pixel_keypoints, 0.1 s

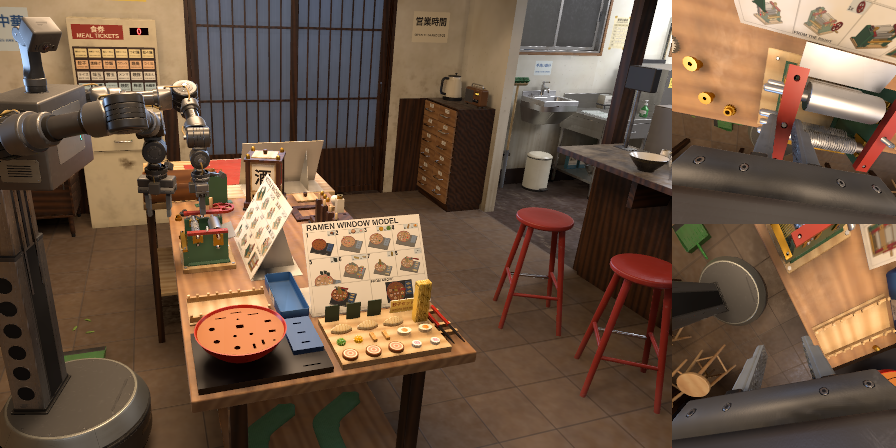R -571 -37 1764, -5 92 39, 100 3 7, 49. L -514 -53 2102, -4 92 38, 31 37 -88, 21. Base. Camera 941, 4 -92 -38

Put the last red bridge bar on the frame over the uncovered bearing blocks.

R321429500 L365436501367482505366478496 B500500500
